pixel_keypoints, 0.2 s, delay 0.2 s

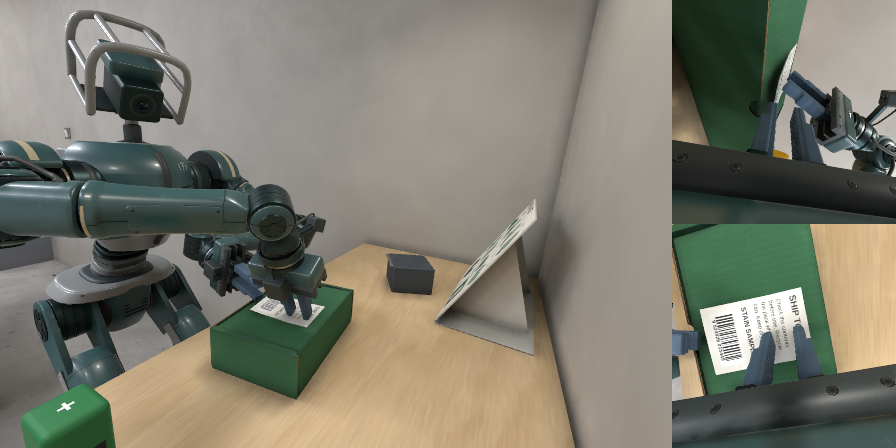R -66 150 540, 11 79 60, 93 13 -34, 22. L -152 125 594, 77 38 -52, 23 -92 -33, 16. Base. Camera 360, 6 -97 -22

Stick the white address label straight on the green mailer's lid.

R442546498445616500469625497 L410534566447551563443585571 B500500500
